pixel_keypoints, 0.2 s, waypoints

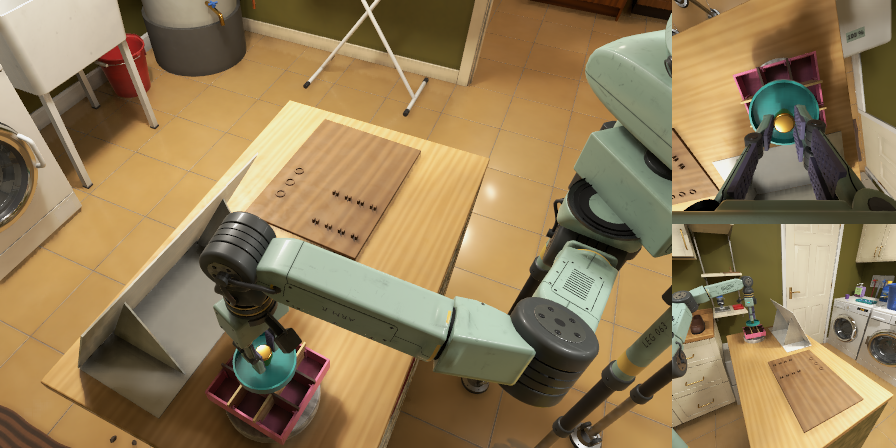R -112 191 739, -1 65 76, -70 54 -47, 25. Base. Camera 861, 0 -65 -76

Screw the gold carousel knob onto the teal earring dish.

R416624502435675497416695507 B500500500
